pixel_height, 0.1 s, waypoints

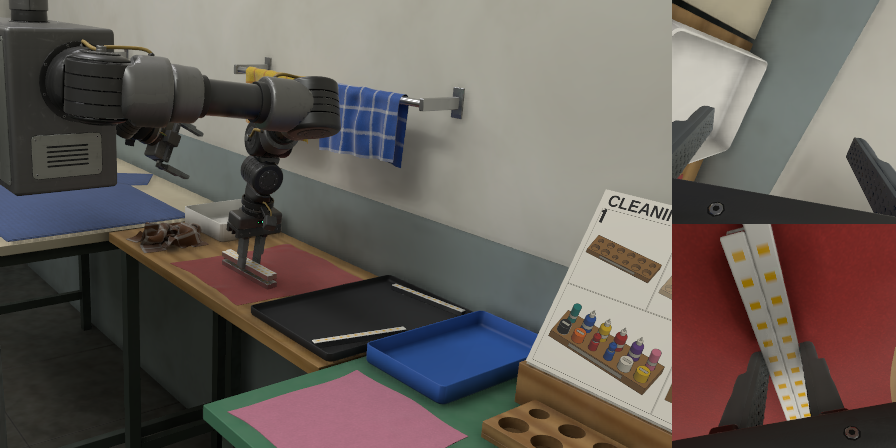R -163 562 1649, -12 98 13, -78 -1 -62, 27. L -357 401 2009, 62 50 61, 22 -85 47, 110. Base. Camera 598, 1 27 96, 100 -5 0

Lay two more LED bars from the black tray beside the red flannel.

R248261034500502500495 L190153197499500500500 B501500500
